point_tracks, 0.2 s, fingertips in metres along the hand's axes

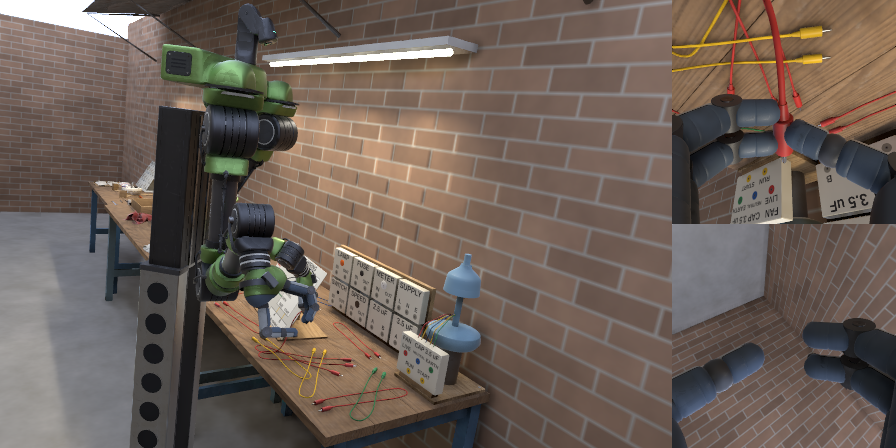R -63 204 980, 66 75 6, 62 -59 52, 24, tips 0 -21 129, 12 20 130, -12 20 130. L -84 308 1770, 21 97 12, 29 -18 94, 2, tips 0 9 126, 12 -11 130, -12 -10 131. Base. Camera 808, 13 -97 -19
0: (261.6, 282.0, 0.973)
1: (295.4, 335.7, 0.968)
2: (310.0, 320.1, 0.991)
3 thumb: (0.000, -0.021, 0.129)
4 index: (0.012, 0.020, 0.130)
5 middle: (-0.012, 0.020, 0.130)
10: (303.5, 278.0, 1.755)
11: (312.2, 309.6, 1.780)
12: (310.0, 311.8, 1.759)
13 thumb: (0.000, 0.009, 0.126)
14 index: (0.012, -0.011, 0.130)
15 middle: (-0.012, -0.010, 0.131)
base: (0.000, 0.000, 0.000)

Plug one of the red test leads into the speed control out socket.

0: (261.8, 281.9, 0.973)
1: (295.5, 335.7, 0.968)
2: (310.2, 320.0, 0.991)
10: (314.8, 281.2, 1.784)
11: (323.5, 311.0, 1.818)
12: (323.0, 313.2, 1.798)
13 thumb: (0.000, -0.004, 0.118)
14 index: (0.012, 0.003, 0.122)
15 middle: (-0.012, 0.004, 0.123)
